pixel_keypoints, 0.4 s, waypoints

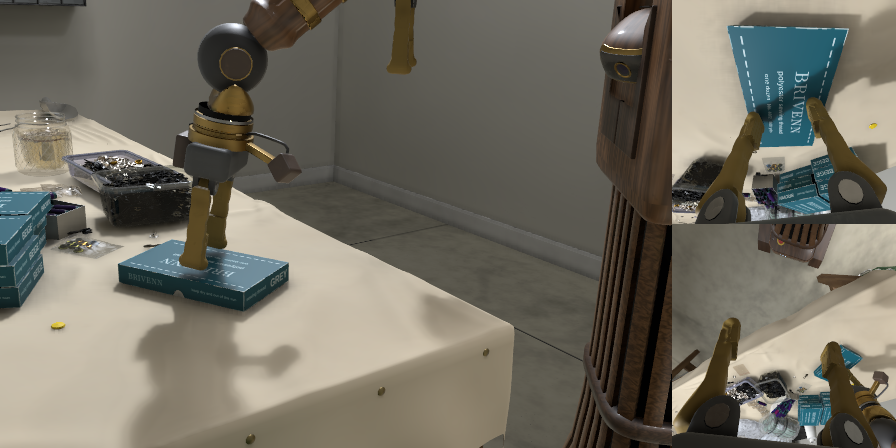R 91 -222 950, -3 95 30, -17 29 -94, 100. L -148 23 788, -20 93 32, -15 29 -94, 55. Camera 310, 3 -95 -30

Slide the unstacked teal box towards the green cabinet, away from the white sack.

R570129499567251499561261499 L384382501358549501380518501
